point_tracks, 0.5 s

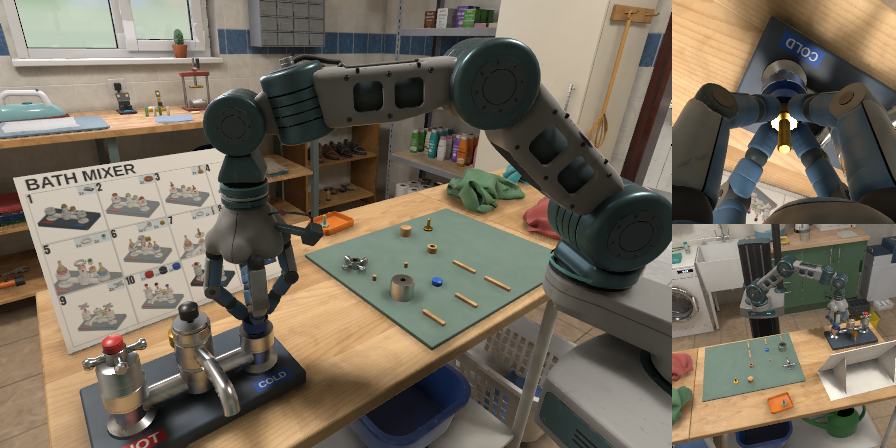R -117 117 586, -1 91 41, -94 13 -32, 17, tips 0 -17 157, 18 0 157, 0 19 157, -18 0 157. Base. Camera 478, 2 -91 -41
0: (247.1, 229.0, 0.537)
1: (266.3, 302.2, 0.592)
2: (240.6, 307.3, 0.580)
3: (0.000, -0.017, 0.157)
4: (0.018, 0.000, 0.157)
5: (0.000, 0.019, 0.157)
6: (-0.018, 0.000, 0.157)
base: (0.000, 0.000, 0.000)

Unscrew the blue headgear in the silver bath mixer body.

0: (246.1, 228.8, 0.535)
1: (254.7, 300.0, 0.595)
2: (251.0, 309.1, 0.575)
3: (0.000, 0.005, 0.143)
4: (-0.015, 0.000, 0.135)
5: (0.000, -0.014, 0.135)
6: (0.014, 0.000, 0.135)
